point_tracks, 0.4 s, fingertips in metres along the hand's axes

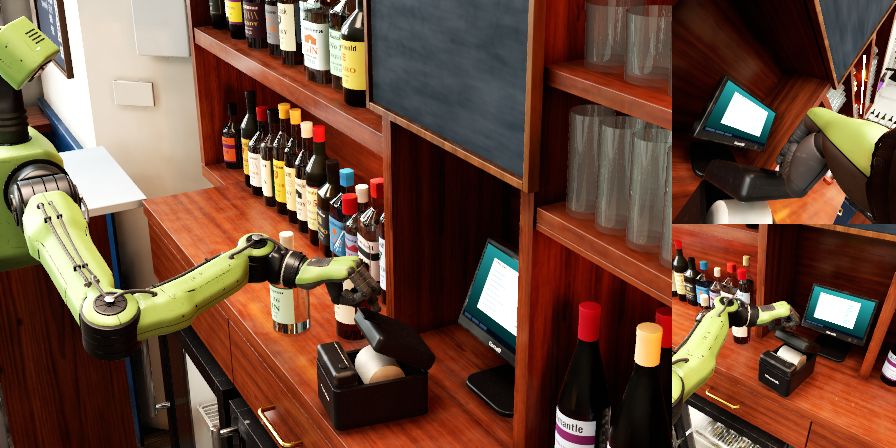R 65 143 1764, 66 75 9, 69 -55 -48, 0, tips 21 44 80, 18 47 124, 6 44 75, -10 40 66. Camera 1004, -4 -92 -38
0: (327.1, 253.9, 1.754)
1: (369.0, 309.2, 1.769)
2: (377.2, 303.3, 1.759)
3 thumb: (0.021, 0.044, 0.080)
4 index: (0.018, 0.047, 0.124)
5 middle: (0.006, 0.044, 0.075)
6 ring: (-0.010, 0.040, 0.066)

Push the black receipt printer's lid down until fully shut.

0: (315.6, 262.7, 1.754)
1: (356.0, 319.2, 1.768)
2: (364.2, 313.7, 1.758)
4 index: (0.017, 0.048, 0.125)
5 middle: (0.006, 0.044, 0.074)
6 ring: (-0.010, 0.040, 0.067)
